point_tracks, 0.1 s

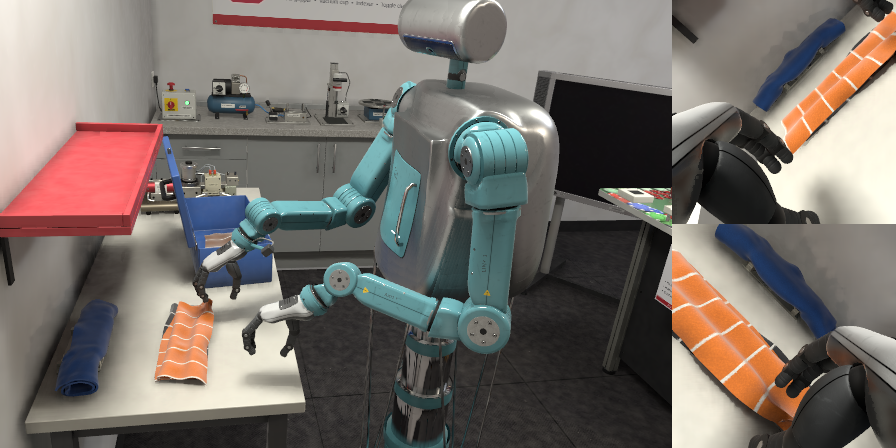R -280 171 1397, -6 93 37, -97 3 -24, 50, tips 15 15 124, 21 79 125, 4 80 126. L -139 257 1203, -26 90 34, 96 21 20, 50, tips 15 -14 124, 21 -79 125, 4 -80 125. Base. Camera 768, 6 -93 -37
0: (217.7, 248.7, 1.353)
1: (233.1, 293.4, 1.406)
2: (203.5, 295.2, 1.389)
3: (0.015, 0.015, 0.124)
4: (0.021, 0.079, 0.125)
5: (0.004, 0.080, 0.126)
10: (281.3, 297.4, 1.163)
11: (284.3, 350.0, 1.210)
12: (250.9, 344.5, 1.196)
13: (0.015, -0.014, 0.124)
14: (0.021, -0.079, 0.125)
15: (0.004, -0.080, 0.125)
base: (0.000, 0.000, 0.000)

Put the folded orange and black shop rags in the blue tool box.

0: (217.8, 252.5, 1.357)
1: (233.1, 296.9, 1.410)
2: (203.5, 298.7, 1.393)
3: (0.015, 0.014, 0.124)
10: (280.9, 301.8, 1.167)
11: (283.9, 354.2, 1.215)
12: (250.6, 348.6, 1.201)
13: (0.016, -0.014, 0.124)
14: (0.021, -0.080, 0.125)
